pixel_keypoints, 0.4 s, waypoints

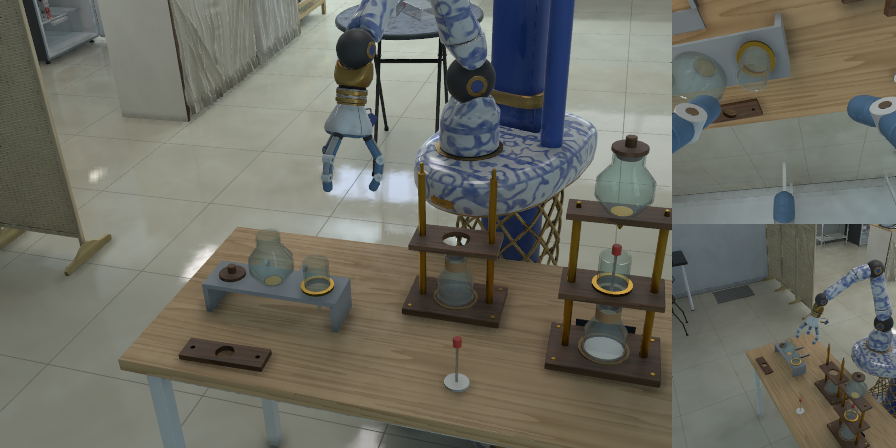R 14 -83 1483, -9 97 22, 51 24 -83, 100, tips 0 -58 146, 50 29 147, -50 29 146. Base. Camera 957, -7 -87 -49

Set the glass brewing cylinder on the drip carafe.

R470456514466514533485555539t500501500i500500500m502499500 B500500500
